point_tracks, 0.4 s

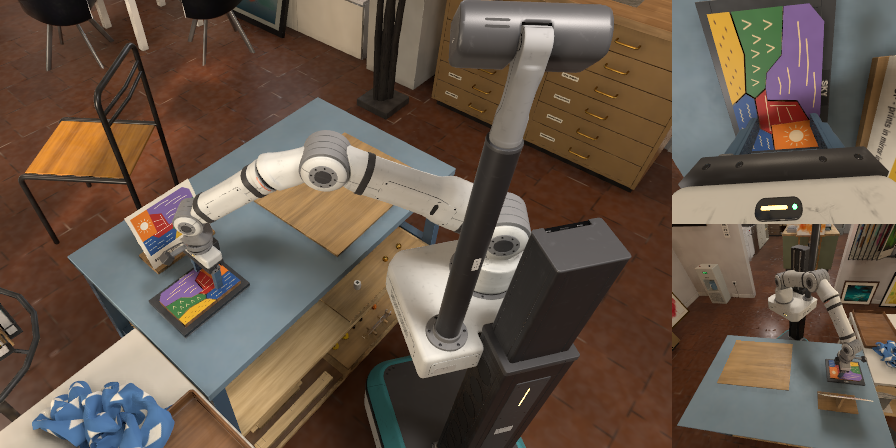R -335 134 1360, -1 67 74, -75 -49 44, 73. Base. Camera 1138, 0 -67 -74
0: (198.6, 244.7, 1.271)
1: (218.6, 283.8, 1.339)
2: (196.0, 264.7, 1.380)
base: (0.000, 0.000, 0.000)

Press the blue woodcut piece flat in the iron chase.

0: (198.5, 244.4, 1.270)
1: (219.6, 284.4, 1.336)
2: (194.9, 263.6, 1.382)
